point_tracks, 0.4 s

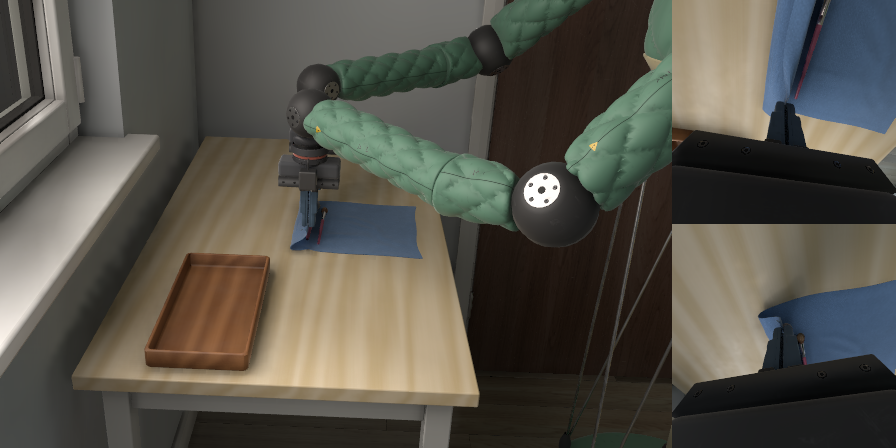R -42 -86 1649, -4 91 42, 100 6 -4, 2. L -52 -9 1482, -3 90 42, 100 6 -4, 2. Base. Camera 677, 3 -91 -42
0: (316.5, 127.5, 1.598)
1: (309.8, 181.8, 1.649)
2: (320.2, 182.3, 1.648)
10: (309.0, 158.8, 1.432)
11: (313.5, 218.6, 1.482)
12: (301.9, 218.0, 1.483)
base: (0.000, 0.000, 0.000)

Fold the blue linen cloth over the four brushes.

0: (337.5, 137.6, 1.606)
1: (330.9, 191.3, 1.657)
2: (340.3, 191.8, 1.656)
10: (332.4, 170.2, 1.438)
11: (336.0, 229.3, 1.488)
12: (325.3, 228.8, 1.489)
